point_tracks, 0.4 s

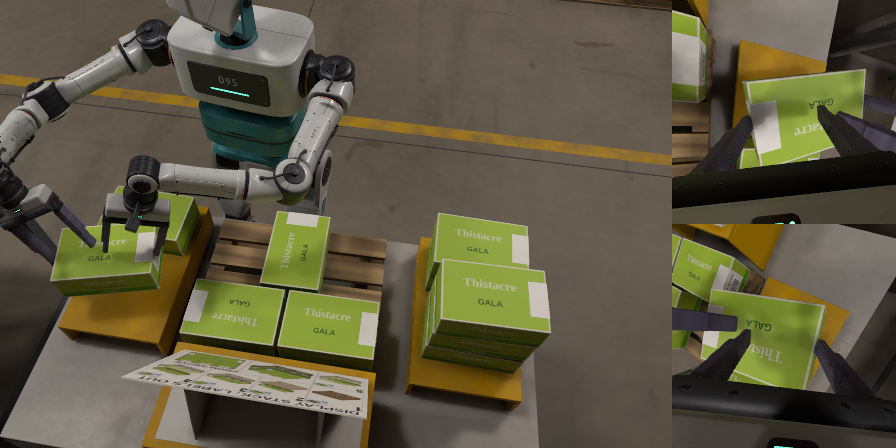R -624 59 1231, 38 68 63, -92 34 20, 102. L -482 57 1237, -37 61 71, -91 -9 -40, 103. Base. Camera 2068, 1 -57 -82
0: (31.2, 212.8, 1.155)
1: (90.9, 239.4, 1.218)
2: (48.3, 256.5, 1.243)
10: (136.2, 215.8, 1.153)
11: (102.8, 245.0, 1.213)
12: (158.3, 248.9, 1.262)
base: (0.000, 0.000, 0.000)

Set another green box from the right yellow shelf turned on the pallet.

0: (36.4, 209.6, 1.150)
1: (99.7, 224.4, 1.227)
2: (61.4, 253.1, 1.238)
10: (137.6, 189.3, 1.181)
11: (104.1, 227.8, 1.221)
12: (155.3, 223.8, 1.289)
